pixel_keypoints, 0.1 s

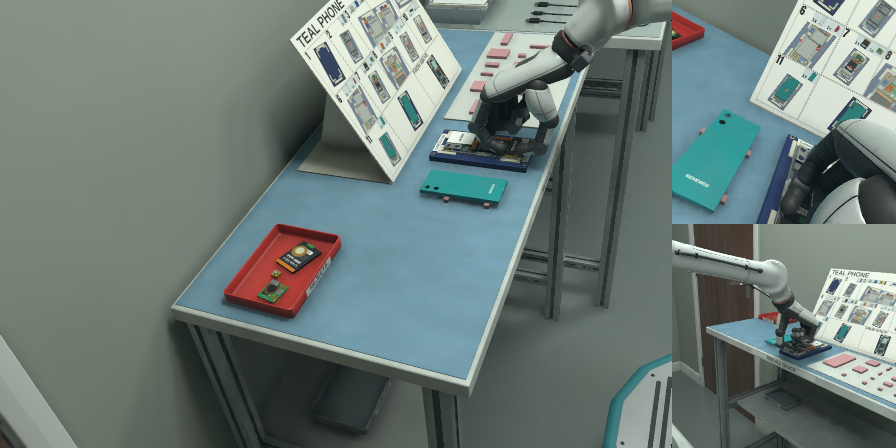R 303 -119 1188, 7 86 50, -87 -19 45, 6, tips 24 47 155, 25 86 157, 9 62 97, -14 58 87, -31 58 78. Base. Camera 710, -15 -77 -63

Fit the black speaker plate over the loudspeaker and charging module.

R676296500682398499664394501t500500500i500499500m500500503r500499505l500500501 B500500500
